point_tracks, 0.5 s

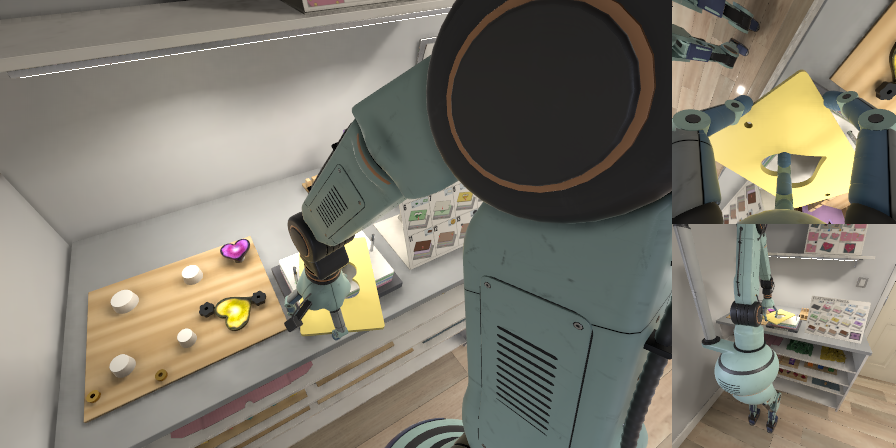R -22 181 631, -1 69 72, -49 -63 60, 87, tips 0 -46 146, 47 27 147, -47 27 147. Base. Head -27 46. Camera 1561, 0 -69 -72
0: (322.4, 279.9, 0.544)
1: (337.1, 336.0, 0.599)
2: (311.8, 292.8, 0.663)
3: (0.000, -0.046, 0.146)
4: (0.047, 0.027, 0.147)
5: (-0.047, 0.027, 0.147)
base: (0.000, 0.000, 0.000)
head: (-0.469, 0.806)

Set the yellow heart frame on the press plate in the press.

0: (335.2, 250.6, 0.540)
1: (353.3, 301.4, 0.607)
2: (317.5, 275.5, 0.647)
3: (0.000, -0.018, 0.139)
4: (0.009, 0.006, 0.137)
5: (-0.008, 0.005, 0.135)
head: (-0.469, 0.808)
